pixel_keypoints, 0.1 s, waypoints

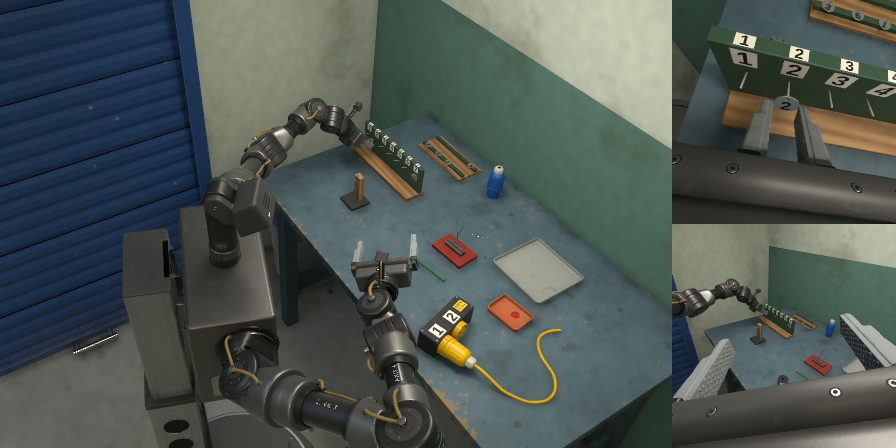R 112 45 1520, 13 -63 76, 95 -13 -27, 110. L 107 -280 2382, 57 26 78, 54 60 -60, 24. Base. Camera 1531, 3 -72 -69

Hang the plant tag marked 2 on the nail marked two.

R545585499 L512360501533382503528374500 B499500500
